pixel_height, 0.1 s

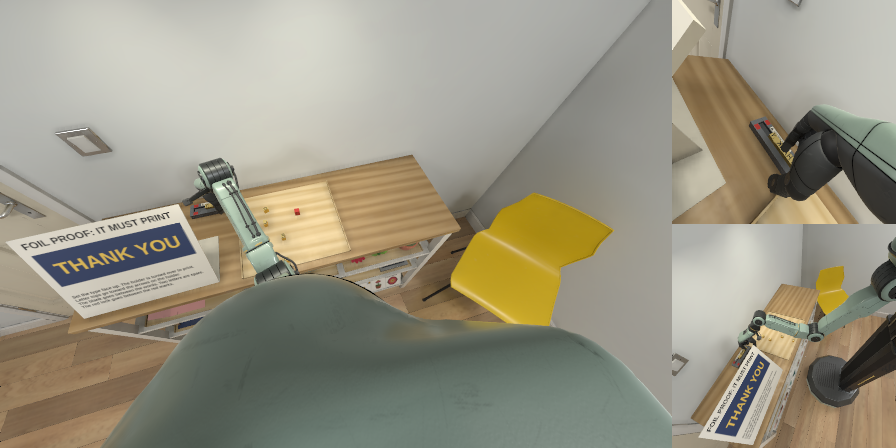R -443 682 500, -9 99 -7, -69 -1 72, 26, tips 20 24 149, 20 88 150, 8 52 89, -13 48 80. Base. Camera 791, 0 85 52, 100 0 0

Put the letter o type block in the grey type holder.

R218206111497517502499t500500500i500500500m500500500r500500500 B500500500
